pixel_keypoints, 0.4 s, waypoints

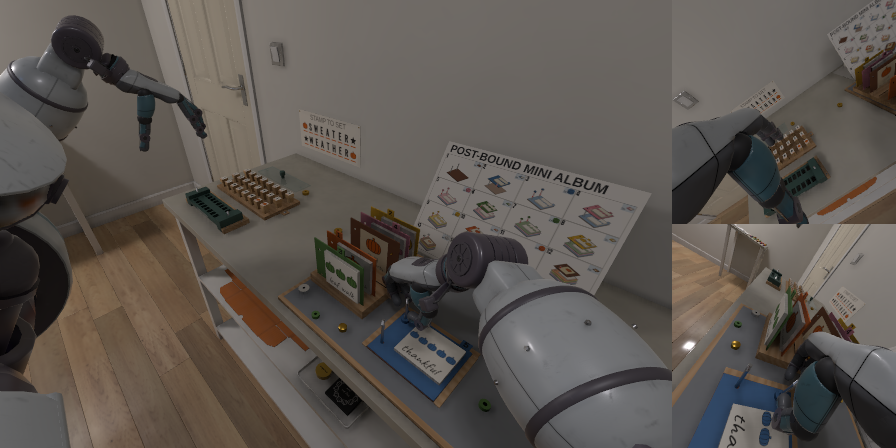R 144 181 681, 1 81 58, -48 -51 72, 13, tips 24 35 133, 26 82 135, 8 54 93. L -415 -220 842, 3 83 55, -76 38 -53, 119, tips 21 14 152, 30 -130 154, 6 -130 154. Base. Camera 1353, -3 -83 -55

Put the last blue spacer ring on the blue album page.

R582531466579611463569590474t500500500i500501500m500500500 L323296500 B500500500
